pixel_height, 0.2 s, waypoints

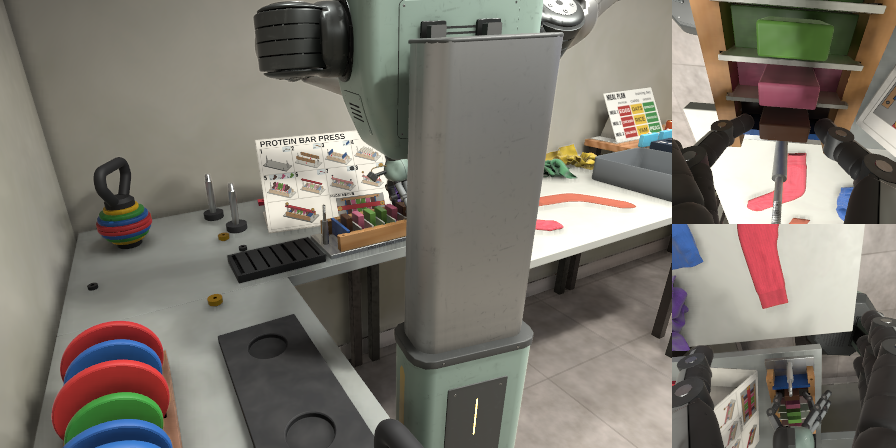R 427 287 1321, 0 100 1, 38 1 -92, 126, tips 0 -75 145, 23 74 147, 0 74 147, -23 74 147. L 172 468 1215, 13 99 2, -41 3 91, 54, tips 0 37 145, 23 -100 132, 0 -35 147, -23 -98 133. Base. Camera 548, -2 39 92, 100 4 0

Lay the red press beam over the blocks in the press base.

R482132261500500500500m500500500 L400204081500500500499t500500500i500497498m500500500r500496496 B500500500
